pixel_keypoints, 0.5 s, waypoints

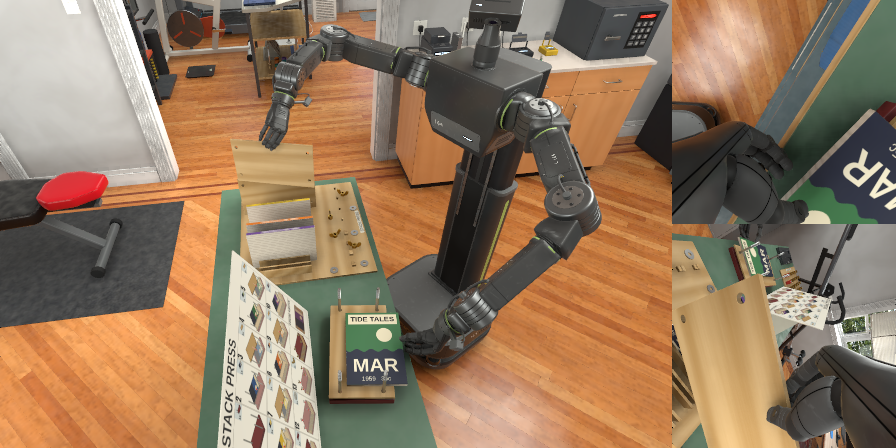R -187 -228 1187, -48 69 54, 16 67 -72, 0, tips 14 33 104, 16 47 105, 2 43 105, -10 41 101, -24 42 92. L 170 287 981, -91 18 36, -38 -68 -62, 30, tips 13 -18 104, 18 -60 105, 4 -60 105, -10 -62 102, -23 -63 92. Base. Camera 922, -2 -74 -68

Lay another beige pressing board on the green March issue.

R452330500t496523488i501481491m502491495r501499500l500500500 L622671487567669491573682487t500500500i500499501r500500500l500500500 B500500500
